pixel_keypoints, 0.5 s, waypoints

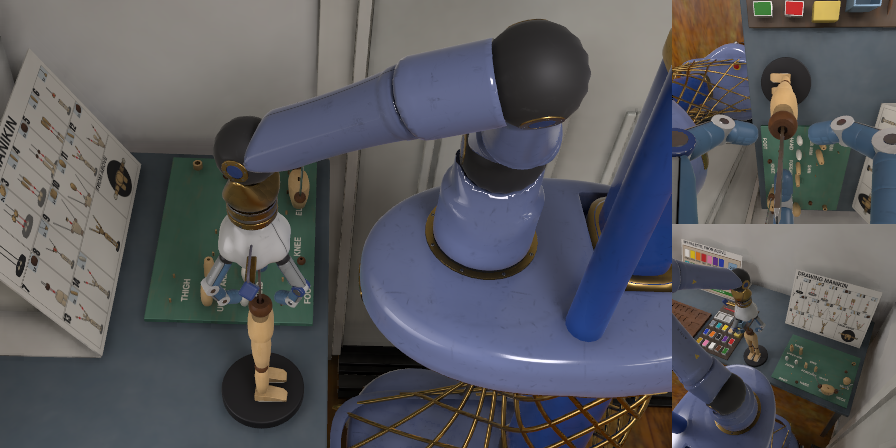R -101 84 1137, -2 65 76, -86 -39 32, 50, tips 0 -34 135, 28 16 136, -29 16 136. Base. Camera 1160, 5 -66 -75

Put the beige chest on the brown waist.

R446366630468477615429434624t500495506i506504505m495504505 B500500500
